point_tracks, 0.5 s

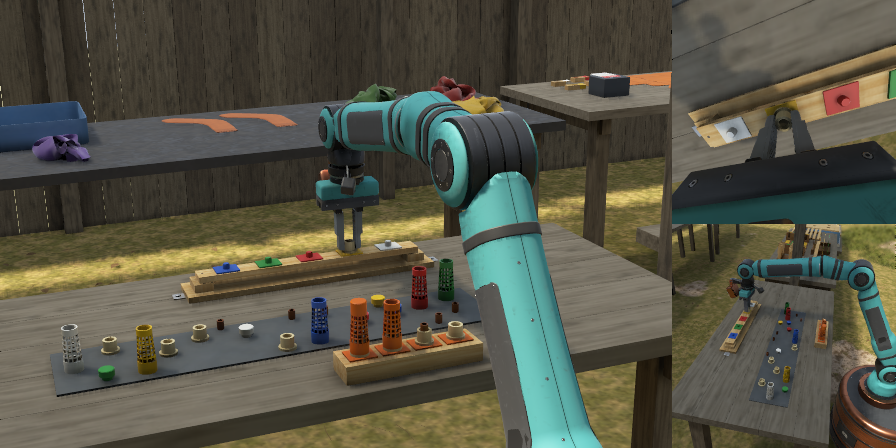R 25 34 1827, 3 96 29, -97 10 -23, 21. Camera 634, -3 -95 -30
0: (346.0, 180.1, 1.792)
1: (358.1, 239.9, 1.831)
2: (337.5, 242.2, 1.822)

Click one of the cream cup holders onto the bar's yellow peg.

0: (345.5, 179.0, 1.792)
1: (360.9, 238.4, 1.833)
2: (333.8, 241.5, 1.821)
